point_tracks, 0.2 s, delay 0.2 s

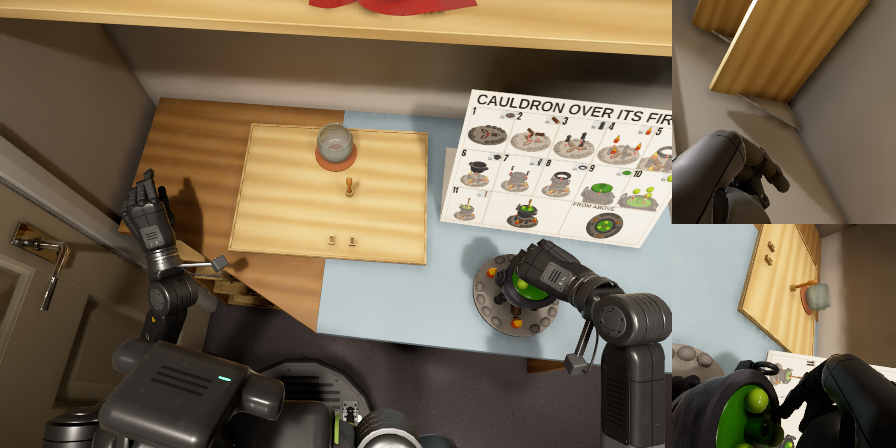R 364 78 818, 30 -9 95, -86 -46 23, 16, tips 15 26 124, 15 70 125, 6 43 73, -10 40 64, -22 39 57. L -356 -81 882, -24 -78 58, 13 57 81, 22, tips 15 -21 124, 15 -72 125, 7 -43 74, -10 -40 66, -22 -39 60. Base. Camera 927, -4 -37 -93
0: (542.8, 278.9, 0.704)
1: (542.9, 270.0, 0.814)
2: (524.1, 260.6, 0.822)
3: (0.015, 0.026, 0.124)
4: (0.015, 0.070, 0.125)
5: (0.006, 0.043, 0.073)
6: (-0.010, 0.040, 0.064)
7: (-0.022, 0.039, 0.057)
10: (155.0, 229.8, 0.812)
11: (159.8, 188.9, 0.899)
12: (150.1, 175.2, 0.865)
13: (0.015, -0.021, 0.124)
14: (0.015, -0.072, 0.125)
15: (0.007, -0.043, 0.074)
16: (-0.010, -0.040, 0.066)
17: (-0.022, -0.039, 0.060)
base: (0.000, 0.000, 0.000)

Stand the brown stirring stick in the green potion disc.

0: (536.4, 277.1, 0.687)
1: (537.2, 269.0, 0.797)
2: (518.2, 259.2, 0.805)
3: (0.015, 0.025, 0.124)
6: (-0.010, 0.040, 0.065)
7: (-0.022, 0.039, 0.059)
10: (155.0, 229.7, 0.812)
11: (159.9, 189.0, 0.899)
12: (150.1, 175.1, 0.865)
13: (0.015, -0.022, 0.124)
16: (-0.010, -0.040, 0.065)
17: (-0.021, -0.039, 0.059)
